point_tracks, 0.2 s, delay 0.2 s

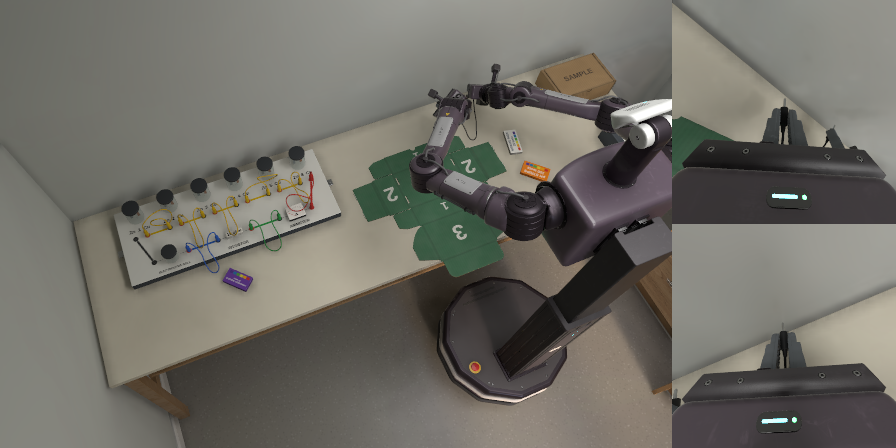R 499 -496 2112, -21 -35 91, 98 -2 22, 11. L 371 -424 2039, -12 -28 95, 59 -79 -15, 10. Base. Camera 2612, 0 -45 -89
0: (486.0, 92.0, 2.002)
1: (467.4, 87.4, 2.108)
2: (475.2, 87.7, 2.115)
10: (450.6, 105.9, 1.925)
11: (442.6, 99.5, 2.037)
12: (437.3, 106.6, 2.042)
base: (0.000, 0.000, 0.000)

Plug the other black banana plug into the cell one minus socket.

0: (492.7, 84.5, 1.980)
1: (477.0, 79.4, 2.089)
2: (479.9, 83.7, 2.096)
10: (453.0, 100.1, 1.915)
11: (442.7, 95.3, 2.027)
12: (442.4, 101.1, 2.033)
